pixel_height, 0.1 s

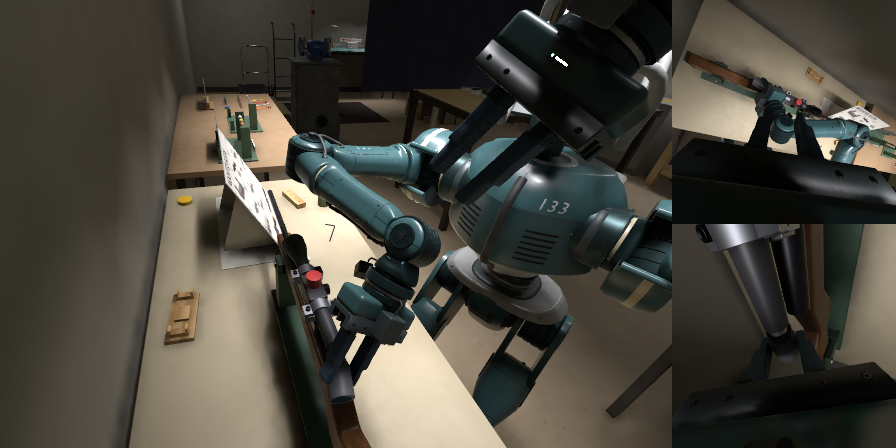R 35 423 265, -42 79 -45, 78 56 27, 35. L 120 120 274, -51 86 9, -45 -35 82, 30. Base. Camera 629, 4 55 83, 100 -7 0

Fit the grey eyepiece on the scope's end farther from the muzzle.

R340369208500500500465 L457174509 B500500500
